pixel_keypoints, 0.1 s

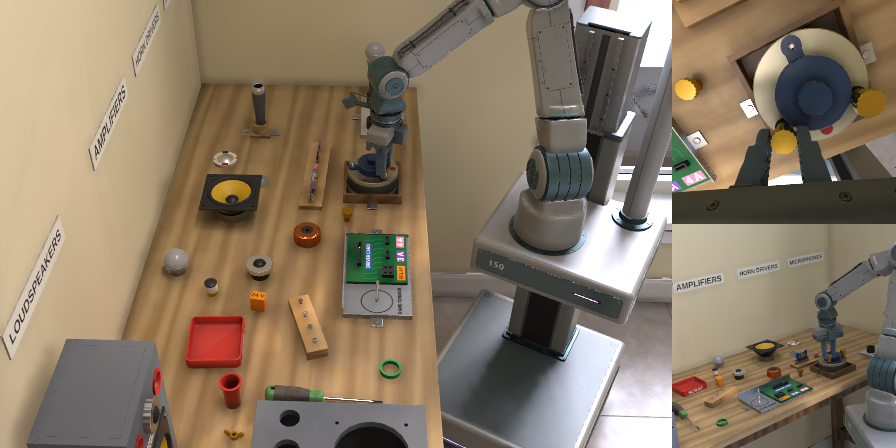R 105 -127 1806, 0 76 65, 38 -60 71, 23. Base. Camera 1153, 0 -76 -64

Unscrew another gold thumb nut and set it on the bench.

R549344499547416504547408495 B500500500
